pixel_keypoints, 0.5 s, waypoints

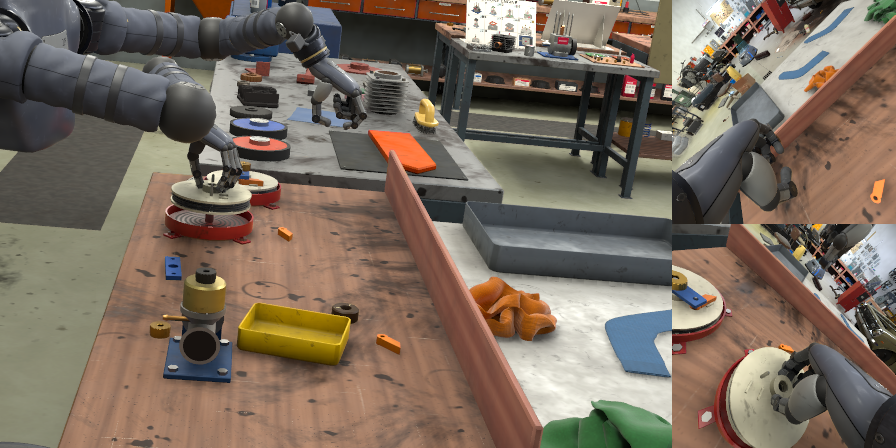R -237 -79 2013, -11 96 27, 99 9 10, 28, tips 15 28 124, 20 70 125, 4 71 125, -12 64 122, -28 66 109. L 0 -183 2059, -11 95 29, -99 -14 6, 11, tips 17 -29 106, 18 -66 108, 6 -43 74, -10 -40 66, -21 -39 60. Camera 635, 11 -95 -29

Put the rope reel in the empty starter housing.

R378371505365460505383463504t502524492i500483496m501490497r500500500l500500500 L506267500489357500508360500t500500500i499500499m500500499r500500500l500500499
